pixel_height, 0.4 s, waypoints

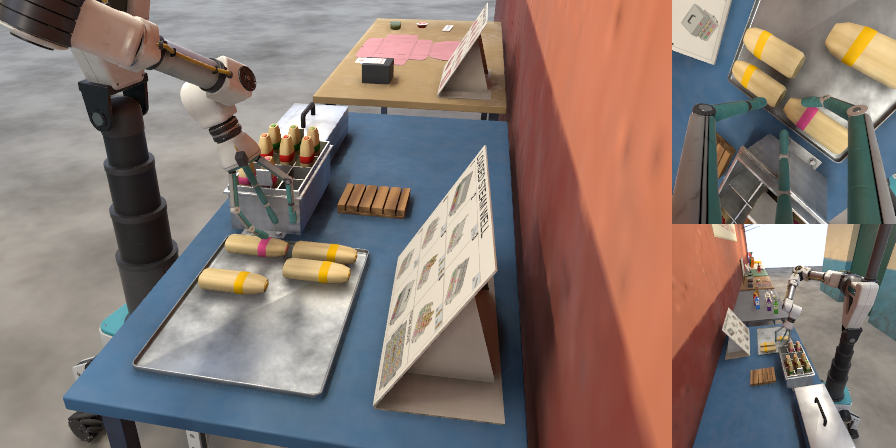R -130 612 1097, 41 91 -9, -89 42 20, 60, tips 0 -36 199, 31 18 200, -31 18 200. Base. Camera 689, -1 49 87, 100 1 0

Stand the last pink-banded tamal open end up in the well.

R277238042499500499496t500502500i497498500m502498500 B500500500
